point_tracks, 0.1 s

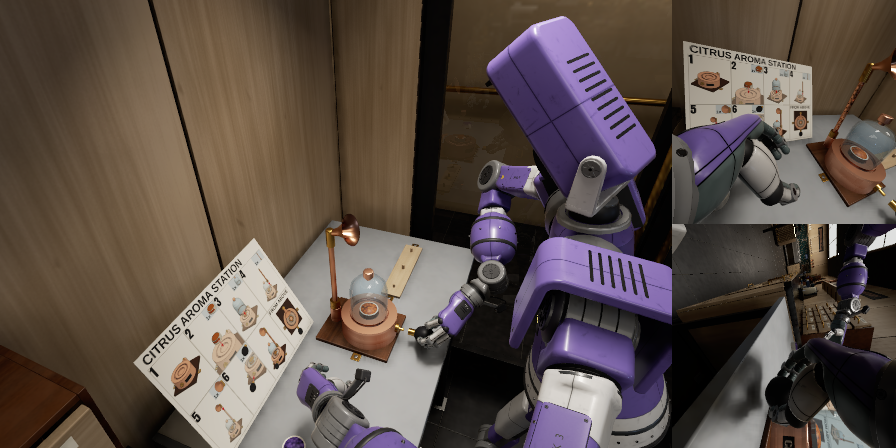R 234 284 1062, -64 50 58, -42 40 -81, 40, tips 15 20 124, 24 74 125, 6 75 125, -10 43 56. L -2 319 849, 40 23 89, 86 24 -44, 44, tips 15 -17 124, 24 -76 125, 6 -76 125, -10 -40 66. Base. Camera 1749, -5 -83 -55
0: (464.3, 316.3, 0.993)
1: (428.7, 326.6, 1.087)
2: (422.9, 340.9, 1.038)
3: (0.015, 0.020, 0.124)
4: (0.024, 0.074, 0.125)
5: (0.006, 0.075, 0.125)
6: (-0.010, 0.043, 0.056)
10: (307.6, 385.2, 0.743)
11: (347.8, 384.3, 0.835)
12: (320.8, 371.8, 0.864)
13: (0.015, -0.017, 0.124)
14: (0.024, -0.076, 0.125)
15: (0.006, -0.076, 0.125)
16: (-0.010, -0.040, 0.066)
base: (0.000, 0.000, 0.000)

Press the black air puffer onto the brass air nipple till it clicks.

0: (463.9, 316.8, 0.994)
1: (427.1, 328.2, 1.082)
2: (423.0, 339.2, 1.045)
3: (0.017, 0.048, 0.116)
4: (0.022, 0.060, 0.122)
5: (0.006, 0.059, 0.120)
6: (-0.010, 0.043, 0.055)
10: (307.7, 385.1, 0.742)
11: (348.0, 384.3, 0.835)
12: (320.9, 371.7, 0.864)
16: (-0.010, -0.041, 0.065)
